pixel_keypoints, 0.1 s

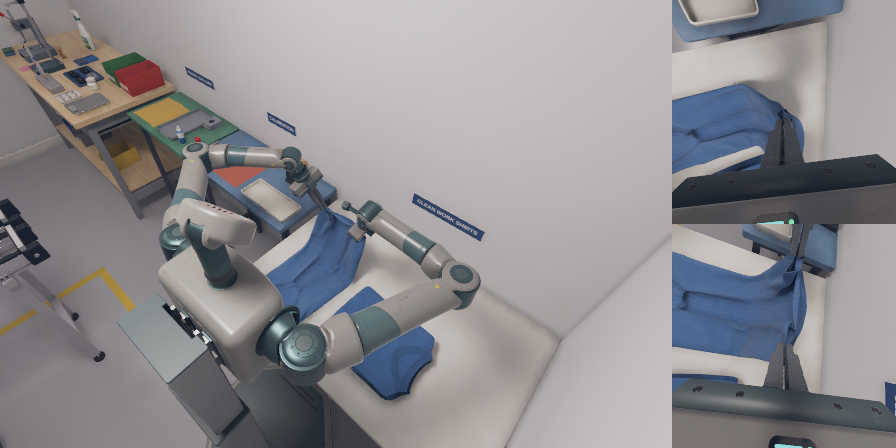R 91 37 1387, -6 26 96, 68 -70 23, 4. L -54 -72 1486, 43 63 65, 68 -70 24, 3. Base. Camera 1276, 0 -67 -74

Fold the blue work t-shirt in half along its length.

R522498474515516475521505477 L466438476484464478478474476 B500500500
